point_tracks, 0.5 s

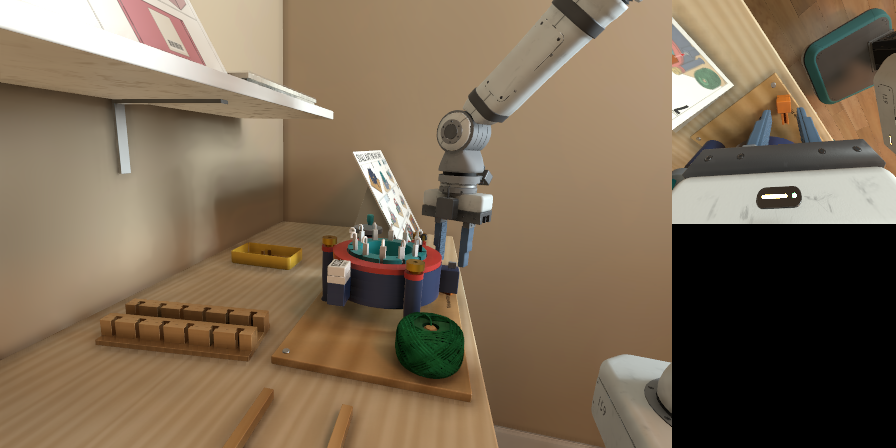R 213 61 661, -3 98 21, 71 17 -69, 36. Base. Camera 1060, 3 -98 -22
0: (456.5, 191.4, 0.635)
1: (436.5, 252.5, 0.680)
2: (464.6, 259.5, 0.642)
base: (0.000, 0.000, 0.000)

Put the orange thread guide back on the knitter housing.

0: (456.0, 198.1, 0.637)
1: (435.8, 258.4, 0.682)
2: (463.8, 265.8, 0.644)
